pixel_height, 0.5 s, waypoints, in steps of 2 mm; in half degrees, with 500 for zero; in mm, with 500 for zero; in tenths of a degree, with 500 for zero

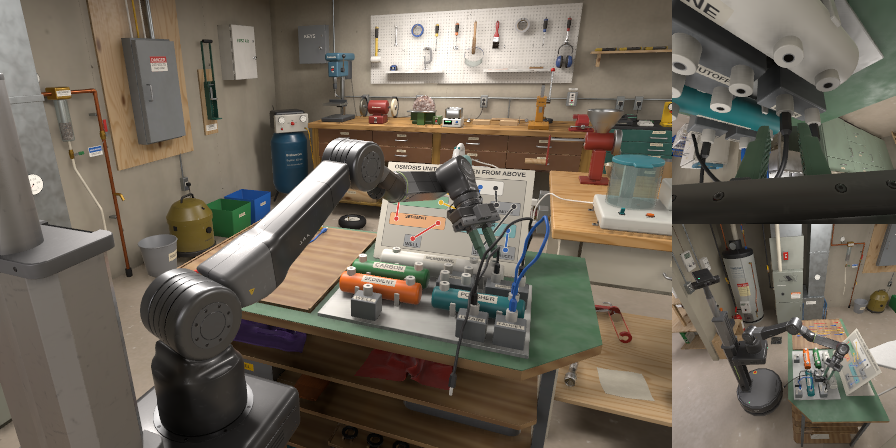R 360 447 1024, 26 74 -62, 91 2 40, 27. Base. Camera 1445, -1 33 94, 100 2 0

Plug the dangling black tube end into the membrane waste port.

R486218548508473525500 B500500500
